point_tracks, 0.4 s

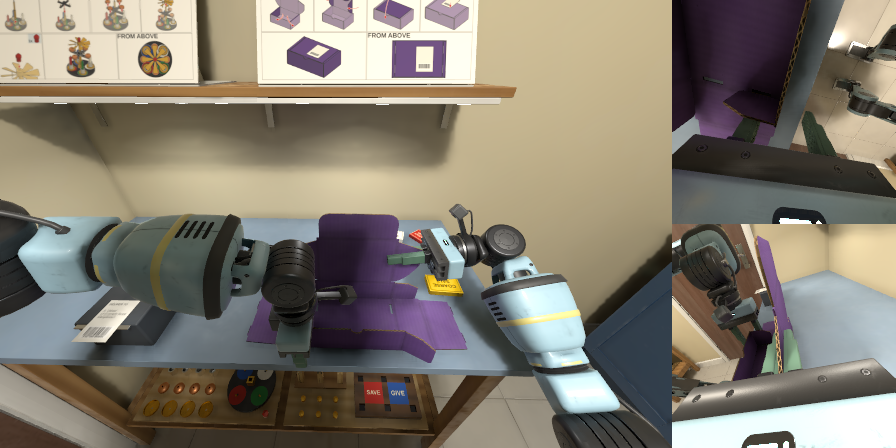R 119 71 480, -99 13 11, 3 -53 85, 3. L -63 234 442, 0 80 60, -1 60 -80, 54. Base. Camera 465, 0 -83 -56
0: (450.7, 250.1, 0.467)
1: (392.5, 260.0, 0.470)
2: (390.5, 253.1, 0.490)
10: (295.9, 307.8, 0.369)
11: (299.8, 364.0, 0.412)
12: (304.7, 324.8, 0.471)
base: (0.000, 0.000, 0.000)

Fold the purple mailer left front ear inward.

0: (448.7, 252.4, 0.471)
1: (391.0, 262.1, 0.475)
2: (389.3, 255.8, 0.493)
10: (325.5, 303.4, 0.373)
11: (326.6, 349.3, 0.429)
12: (327.3, 335.3, 0.452)
